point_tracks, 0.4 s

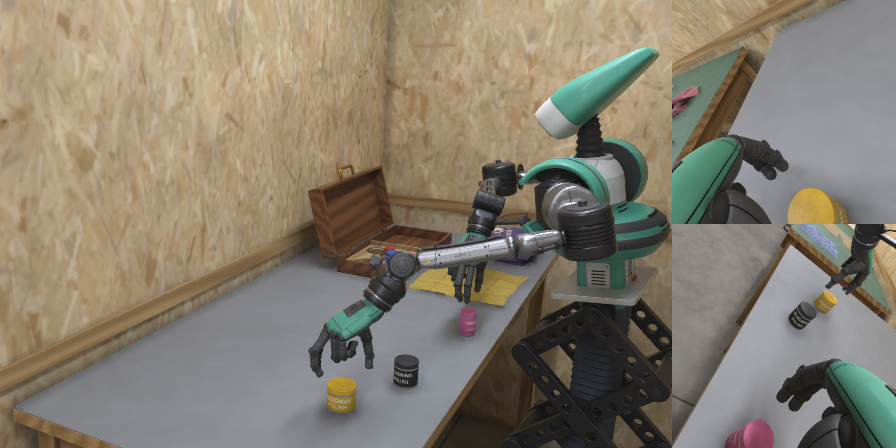R 319 161 1651, -2 96 27, -57 21 -79, 64, tips 15 7 124, 24 86 125, 6 86 126, -10 40 66, -21 40 59. L 15 264 1305, -2 96 27, 96 -5 26, 83, tips 15 2 125, 23 -96 125, 6 -96 125, -10 -40 66, -21 -40 60. Base. Camera 690, 2 -96 -26
0: (473.4, 242.6, 1.618)
1: (476.9, 286.0, 1.684)
2: (462.2, 296.2, 1.617)
3: (0.015, 0.007, 0.124)
4: (0.024, 0.086, 0.125)
5: (0.006, 0.086, 0.126)
6: (-0.010, 0.040, 0.066)
7: (-0.021, 0.040, 0.059)
10: (344.3, 304.3, 1.273)
11: (369.1, 361.2, 1.318)
12: (316.2, 367.1, 1.291)
13: (0.015, 0.002, 0.125)
14: (0.023, -0.096, 0.125)
15: (0.006, -0.096, 0.125)
16: (-0.010, -0.040, 0.066)
17: (-0.021, -0.040, 0.060)
base: (0.000, 0.000, 0.000)

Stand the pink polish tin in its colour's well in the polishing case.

0: (473.1, 246.3, 1.620)
1: (476.0, 290.0, 1.682)
2: (462.5, 299.4, 1.621)
3: (0.015, 0.010, 0.124)
4: (0.024, 0.083, 0.125)
5: (0.006, 0.083, 0.125)
7: (-0.021, 0.039, 0.059)
10: (344.0, 307.9, 1.274)
11: (367.8, 364.7, 1.319)
12: (317.1, 370.4, 1.294)
13: (0.015, 0.001, 0.125)
14: (0.023, -0.094, 0.125)
15: (0.006, -0.093, 0.125)
16: (-0.010, -0.039, 0.065)
17: (-0.021, -0.039, 0.060)
